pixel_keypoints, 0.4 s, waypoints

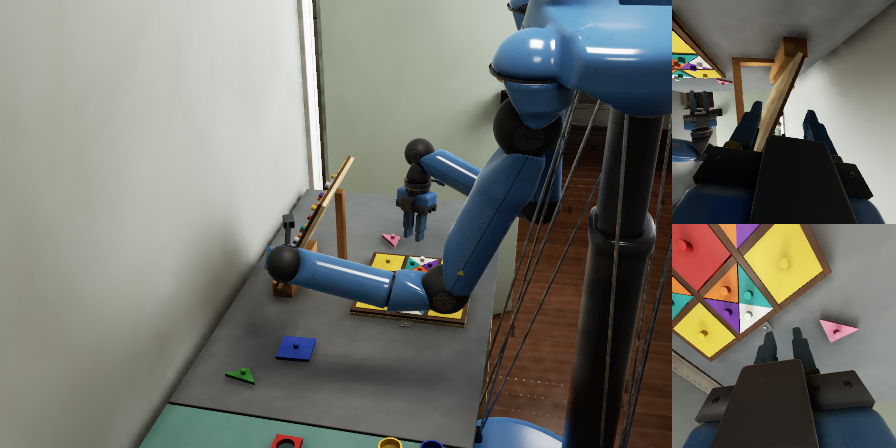R 204 26 1994, -2 91 41, -76 -28 59, 25. L -105 84 1735, -1 3 100, -98 -22 -1, 60. Base. Camera 1858, -4 -87 -48

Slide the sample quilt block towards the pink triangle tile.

R578433530583498532572488535 L450554500437542500469565500 B500500500
